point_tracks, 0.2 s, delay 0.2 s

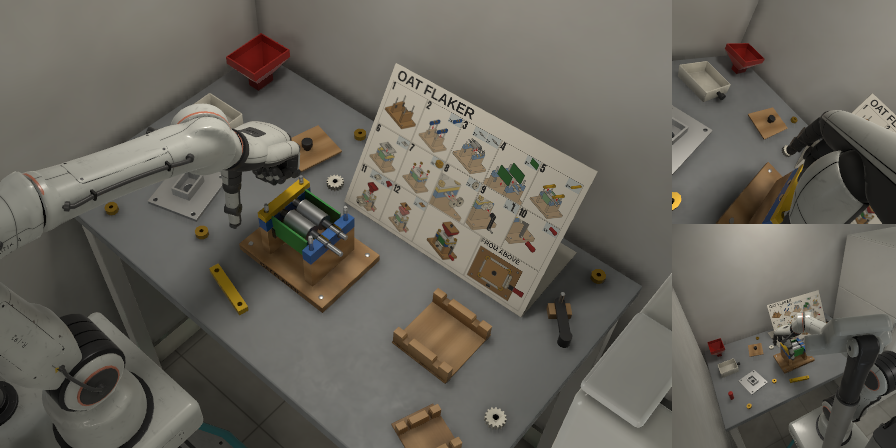R -140 -63 1462, 3 62 78, 48 -69 53, 90, tips 22 -9 176, 22 143 178, 9 62 105, -14 57 94, -30 56 84. Base. Camera 2101, -2 -63 -78
0: (249.6, 141.3, 1.368)
1: (240.4, 209.0, 1.432)
2: (273.3, 168.0, 1.491)
3: (0.022, -0.009, 0.176)
4: (0.022, 0.143, 0.178)
5: (0.009, 0.062, 0.105)
6: (-0.014, 0.057, 0.094)
7: (-0.030, 0.056, 0.084)
base: (0.000, 0.000, 0.000)

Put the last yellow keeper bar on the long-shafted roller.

0: (222.0, 152.6, 1.354)
1: (222.0, 222.8, 1.414)
2: (239.2, 176.4, 1.481)
6: (-0.014, 0.058, 0.093)
